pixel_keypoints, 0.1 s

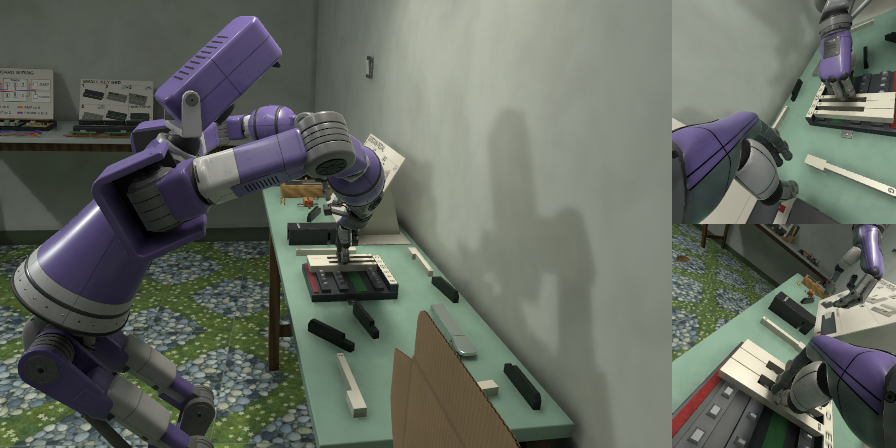R 21 86 1432, -4 95 31, -18 -31 93, 0, tips 15 44 124, 24 51 125, 6 51 124, -10 43 56. L -3 -75 1622, -5 95 31, -87 -19 45, 27, tips 15 -26 124, 24 -68 125, 6 -68 125, -10 -40 66. Base. Camera 1415, 5 -95 -32

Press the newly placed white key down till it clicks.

R509475498508546498506541498t500492500i501508500m500509501r500499505 L508403497502463495514467498t500496499i500502500m500502500r500500499
